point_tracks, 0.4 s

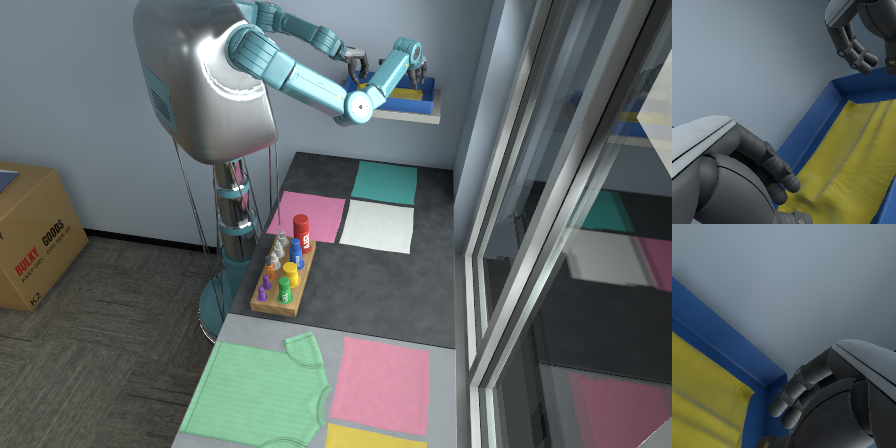R 281 -489 1634, 19 61 77, 42 -75 50, 19, tips 15 30 125, 21 63 125, 4 64 126. L 85 -517 1661, 23 65 73, -64 66 -39, 19, tips 15 -30 125, 21 -63 125, 4 -63 125. Base. Camera 1193, 2 -73 -68
0: (414.1, 51.2, 1.542)
1: (414.2, 85.5, 1.624)
2: (417.9, 78.8, 1.644)
3: (0.015, 0.030, 0.125)
4: (0.021, 0.063, 0.125)
5: (0.004, 0.064, 0.126)
10: (352.2, 45.0, 1.573)
11: (355.5, 79.4, 1.653)
12: (362.4, 73.4, 1.668)
13: (0.015, -0.030, 0.125)
14: (0.021, -0.063, 0.125)
15: (0.004, -0.063, 0.125)
base: (0.000, 0.000, 0.000)

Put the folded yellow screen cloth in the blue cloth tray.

0: (413.9, 53.9, 1.575)
1: (413.4, 87.6, 1.657)
2: (417.1, 81.0, 1.677)
3: (0.015, 0.029, 0.125)
4: (0.021, 0.064, 0.125)
10: (356.2, 48.4, 1.604)
11: (358.2, 82.2, 1.683)
12: (365.0, 76.7, 1.698)
14: (0.021, -0.064, 0.125)
15: (0.004, -0.064, 0.125)
